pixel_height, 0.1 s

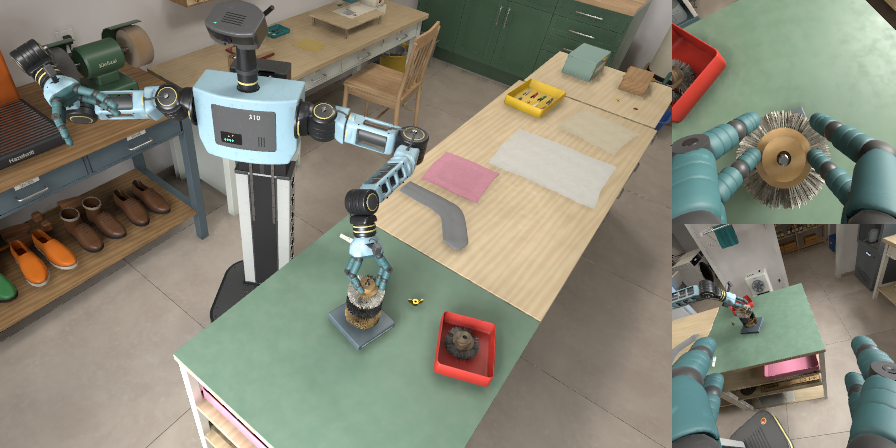R -548 653 1016, 72 44 -54, -68 25 -69, 112, tips 19 -66 131, 19 66 131, -19 66 131, -19 -66 131. L 155 973 815, 16 83 -54, -96 0 -28, 41, tips 19 29 131, 19 -28 131, -19 -29 131, -19 29 131. Base. Camera 1158, 5 68 73, 100 -7 0

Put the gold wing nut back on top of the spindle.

L369284186500500500503t500501500i500498500m500499500r500501500
